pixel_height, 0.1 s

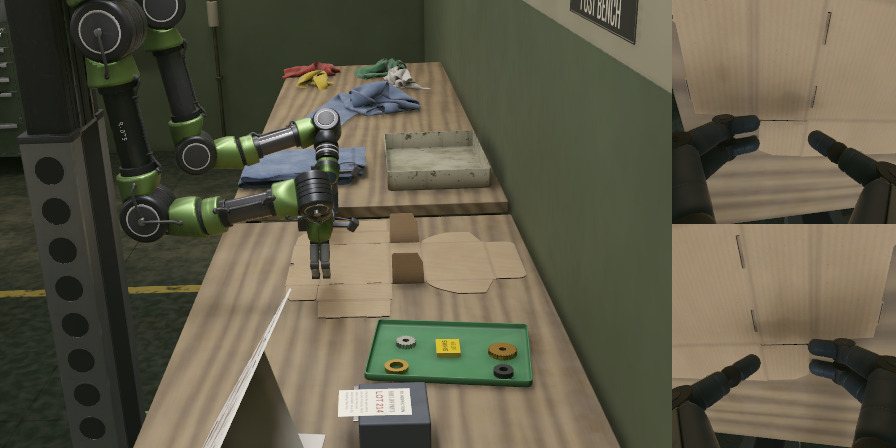R -64 758 1747, 1 99 14, -4 14 -99, 46, tips 0 -32 130, 12 31 131, -12 32 131. L -50 757 2088, 1 99 -14, -4 -14 -99, 46, tips 0 32 130, 12 -31 131, -12 -31 130. Base. Camera 819, -2 35 94, 100 5 0

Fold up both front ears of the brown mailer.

R302286026495500501501t500500500i500500500m500500500 L313227025506500501501t500500500i500500500m500500500 B500500500
